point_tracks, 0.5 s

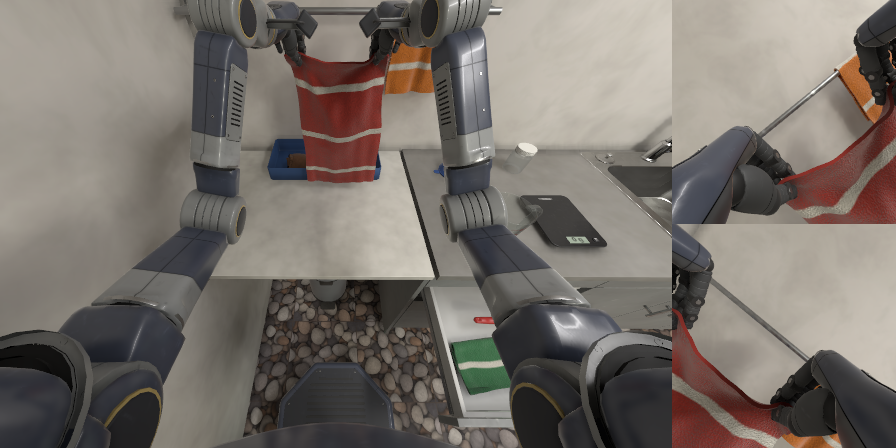R 91 -383 508, -14 6 99, -20 -98 3, 0, tips 14 40 125, 22 51 126, 4 51 126, -13 47 122, -27 48 109. L -84 -382 509, 14 5 99, -20 98 -3, 0, tips 14 -38 125, 21 -51 126, 2 -48 125, -13 -47 122, -28 -49 109. Base. Head 0 52. Camera 883, 0 -61 -79
0: (397.0, -0.8, 0.390)
1: (376.1, 58.7, 0.508)
2: (374.3, 50.3, 0.509)
3: (0.014, 0.040, 0.125)
4: (0.022, 0.051, 0.126)
5: (0.004, 0.051, 0.126)
6: (-0.013, 0.047, 0.122)
7: (-0.027, 0.048, 0.109)
10: (277.1, 0.1, 0.391)
11: (297.3, 59.1, 0.509)
12: (299.1, 50.6, 0.510)
13: (0.014, -0.038, 0.125)
14: (0.021, -0.051, 0.126)
15: (0.002, -0.048, 0.125)
16: (-0.013, -0.047, 0.122)
17: (-0.028, -0.049, 0.109)
base: (0.000, 0.000, 0.000)
head: (0.001, 0.906)

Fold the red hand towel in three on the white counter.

0: (392.8, 27.3, 0.414)
1: (374.1, 79.6, 0.532)
2: (372.3, 71.8, 0.533)
3: (0.019, 0.074, 0.109)
4: (0.018, 0.031, 0.117)
5: (0.005, 0.041, 0.121)
10: (281.2, 28.0, 0.415)
11: (299.1, 80.0, 0.532)
12: (300.9, 72.2, 0.534)
13: (0.019, -0.073, 0.108)
14: (0.019, -0.031, 0.116)
15: (0.005, -0.040, 0.120)
